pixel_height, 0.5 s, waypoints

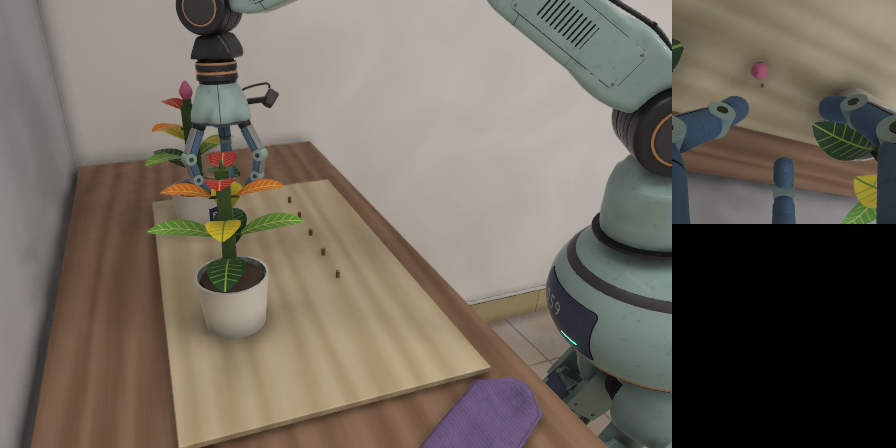R -169 327 799, 3 100 -9, 17 -9 -98, 61, tips 0 -38 147, 33 19 147, -33 19 147. Base. Camera 499, 0 45 89, 100 0 0

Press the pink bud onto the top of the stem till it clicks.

R224215100510481505499t500500500i501500500m500500500 B500500500
